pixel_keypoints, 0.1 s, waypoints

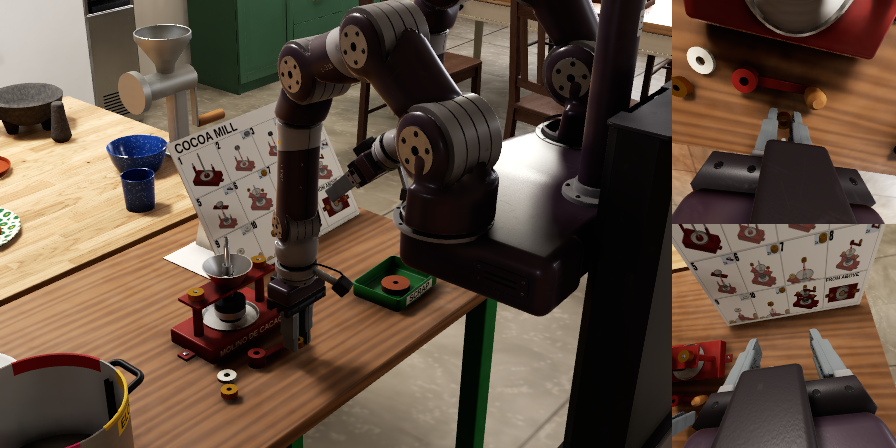R 20 -73 1770, -57 43 70, 61 -36 71, 70. L -67 196 1566, -2 89 45, 64 -34 69, 20. Base. Camera 1786, 0 -89 -45

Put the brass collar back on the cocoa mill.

R547398500 L447527488454615486441626490 B500500500
